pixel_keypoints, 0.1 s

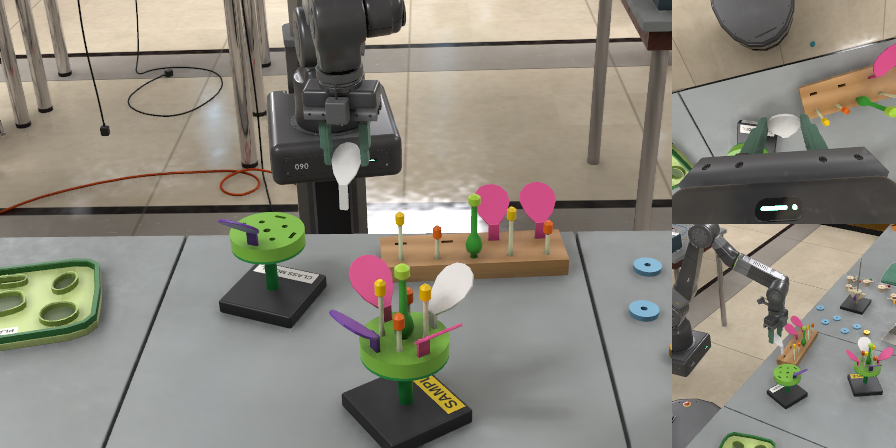R 17 -105 1571, 8 84 54, 98 5 -21, 46. Camera 878, -6 -87 -50

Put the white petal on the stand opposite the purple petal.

R474276479463380483500385480
